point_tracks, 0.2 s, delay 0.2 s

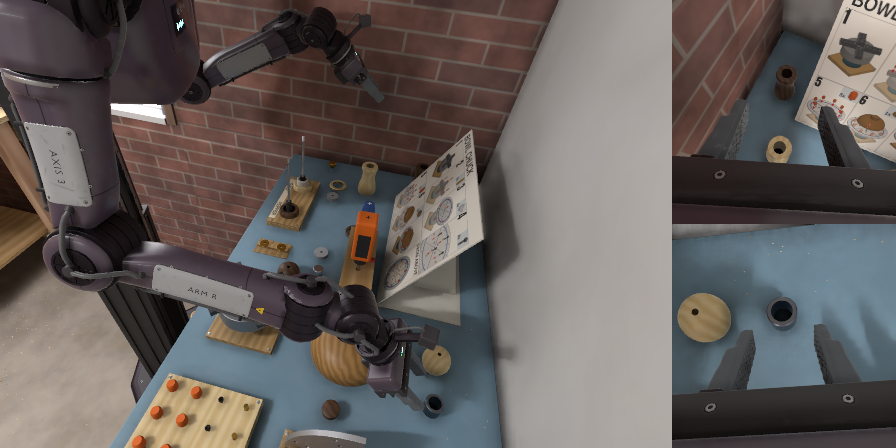R 139 279 609, 53 71 45, -24 64 -73, 50. L 104 -345 921, 69 48 55, 11 68 -73, 60. Base. Camera 680, 8 -73 -67
0: (383.1, 346.8, 0.555)
1: (417.6, 366.5, 0.634)
2: (414.6, 406.3, 0.584)
10: (344.1, 56.2, 0.855)
11: (378.1, 96.7, 0.892)
12: (372.3, 84.3, 0.950)
base: (0.000, 0.000, 0.000)

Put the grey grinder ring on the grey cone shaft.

0: (400.8, 363.4, 0.577)
1: (431.9, 380.4, 0.657)
2: (430.3, 420.0, 0.606)
10: (344.5, 56.4, 0.855)
11: (378.5, 96.9, 0.892)
12: (372.7, 84.5, 0.950)
